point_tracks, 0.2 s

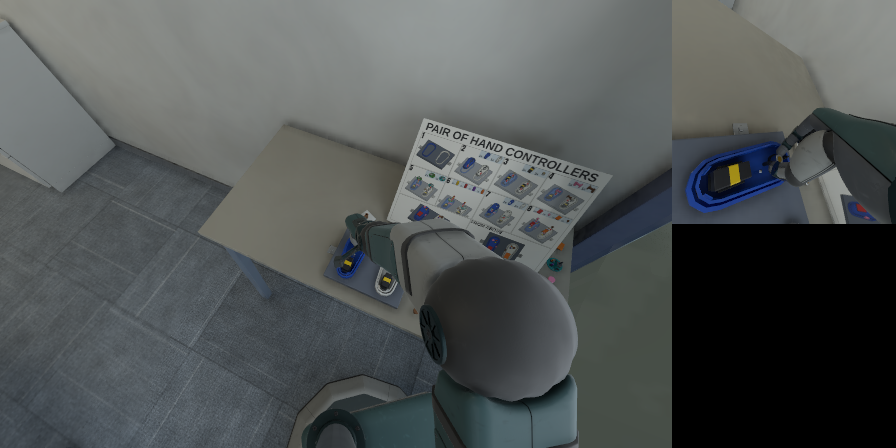R 57 50 806, 9 51 85, -26 -81 52, 4, tips 15 32 124, 16 59 124, 7 43 69. Base. Head 77 60. Camera 764, 0 -50 -87
0: (354.3, 218.0, 0.704)
1: (357.0, 244.9, 0.800)
2: (354.4, 237.5, 0.812)
3: (0.015, 0.032, 0.124)
4: (0.016, 0.059, 0.124)
5: (0.007, 0.043, 0.069)
base: (0.000, 0.000, 0.000)
head: (1.349, 1.051)

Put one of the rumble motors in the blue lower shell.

0: (354.8, 221.7, 0.701)
1: (356.9, 245.8, 0.802)
2: (354.4, 238.5, 0.813)
3: (0.015, 0.034, 0.123)
